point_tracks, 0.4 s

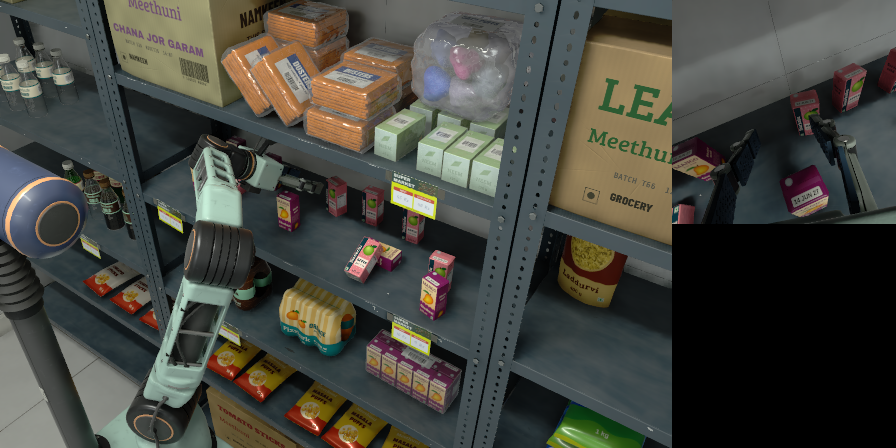R -75 -101 1454, 61 11 78, 68 43 -60, 71. Base. Camera 2021, -1 -80 -59
0: (265.9, 169.9, 1.360)
1: (289.7, 171.8, 1.481)
2: (315.3, 187.0, 1.427)
base: (0.000, 0.000, 0.000)

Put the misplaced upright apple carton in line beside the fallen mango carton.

0: (271.8, 174.1, 1.357)
1: (296.4, 176.1, 1.477)
2: (321.4, 192.0, 1.421)
